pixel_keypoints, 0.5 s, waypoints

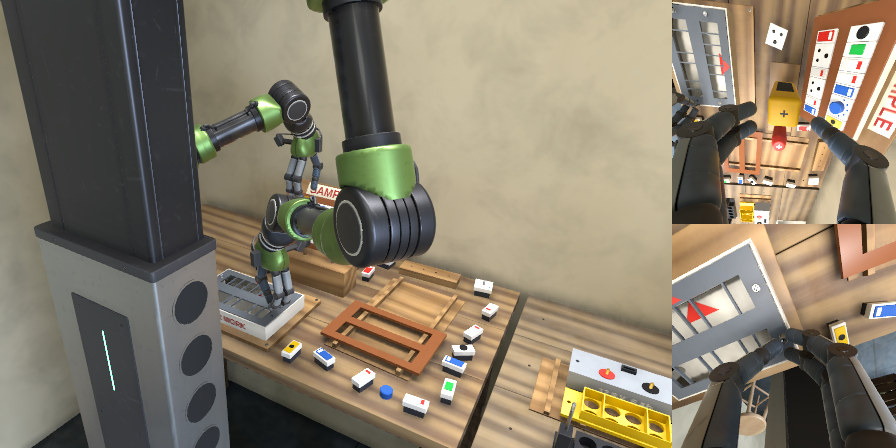R -135 167 1053, 0 92 40, 68 29 -67, 1, tips 0 -10 145, 12 10 147, -12 6 146. L -76 -87 1211, -3 91 41, 49 -34 80, 60, tips 0 39 146, 12 -38 147, -12 -38 147. Base. Camera 676, 3 -91 -41

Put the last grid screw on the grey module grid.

R430546499430618496434622501t500502499i500497499m500500500 L469376500478439503459454498t500500500i500500500m500500500 B500500500
